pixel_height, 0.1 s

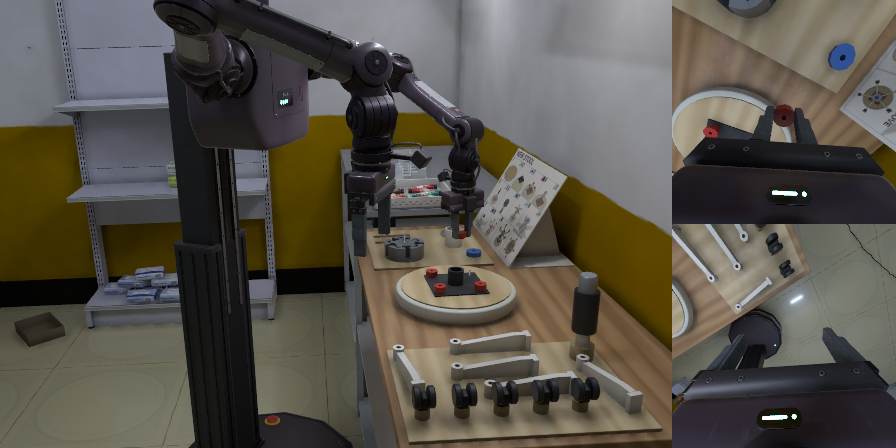R 52 356 1043, 0 100 0, -39 0 -92, 110. L 331 572 1693, 0 100 0, 92 0 40, 28. Base. Camera 693, -1 30 95, 100 3 0

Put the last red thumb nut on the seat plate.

R372237337500500500500 L466241113500447500472 B500500500
